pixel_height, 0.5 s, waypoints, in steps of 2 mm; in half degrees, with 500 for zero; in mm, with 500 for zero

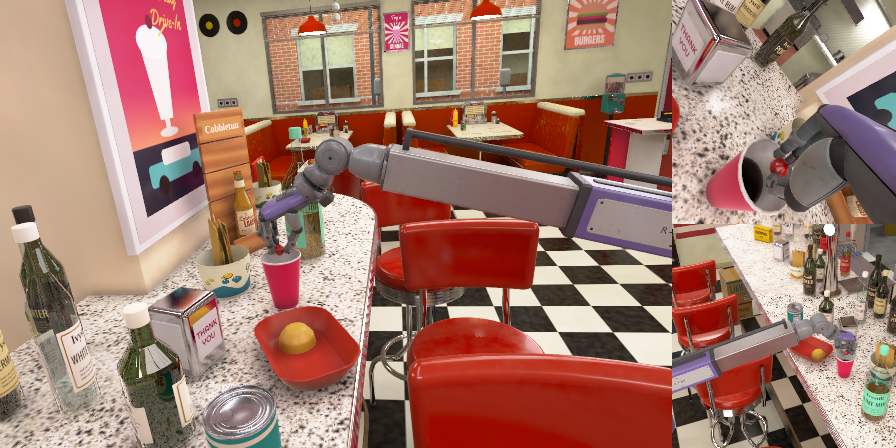R -145 333 853, -11 98 17, -99 -11 -3, 16, tips 15 31 122, 21 63 123, 4 61 123, -12 57 120, -28 59 108. Camera 1493, -2 32 95, 100 7 0

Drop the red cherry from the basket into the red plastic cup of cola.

R278249576500500500504t500498500i500502500m500502500r500502500l500502500
